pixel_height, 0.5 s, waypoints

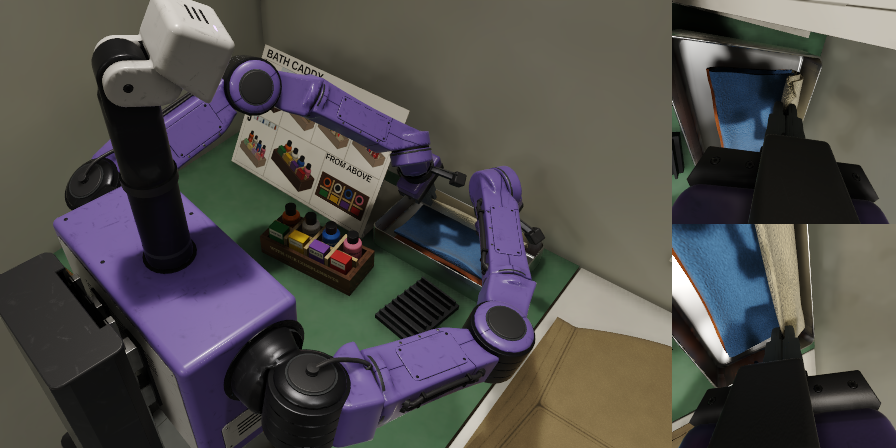R 337 963 941, 28 89 35, 57 -45 69, 5. L 196 963 1058, 28 90 35, 56 -44 70, 5. Base. Camera 1062, 0 70 71, 100 0 0

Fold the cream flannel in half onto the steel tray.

R501236097499500500499 L425197097499500500499 B500500500
